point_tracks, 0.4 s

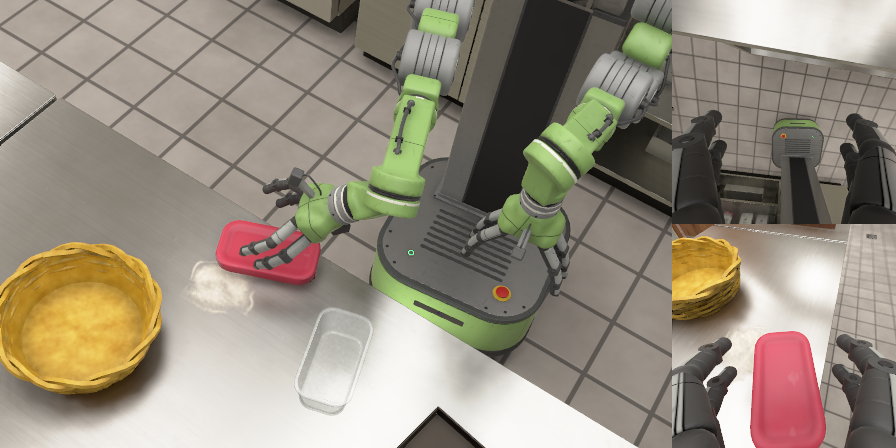R -114 2 1484, -79 20 57, 23 -77 59, 111, tips 18 -64 147, 18 64 147, -18 63 147, -18 -63 147. L 281 58 1437, -8 59 81, -89 -40 20, 126, tips 18 74 147, 18 -74 147, -18 -74 147, -18 74 147. Camera 1295, 8 -59 -80
0: (323.0, 209.1, 1.415)
1: (253.1, 256.6, 1.445)
2: (275.8, 193.8, 1.523)
3: (0.018, -0.064, 0.147)
4: (0.018, 0.064, 0.147)
5: (-0.018, 0.063, 0.147)
6: (-0.018, -0.063, 0.147)
10: (533.1, 214.6, 1.341)
11: (470.7, 241.2, 1.452)
12: (557.5, 279.2, 1.423)
13: (0.018, 0.074, 0.147)
14: (0.018, -0.074, 0.147)
15: (-0.018, -0.074, 0.147)
16: (-0.018, 0.074, 0.147)

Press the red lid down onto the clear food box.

0: (320.8, 226.6, 1.453)
1: (252.7, 272.5, 1.483)
2: (274.7, 210.6, 1.560)
3: (0.018, -0.063, 0.147)
4: (0.018, 0.063, 0.146)
10: (532.9, 214.5, 1.341)
11: (470.5, 241.3, 1.452)
12: (557.3, 279.3, 1.423)
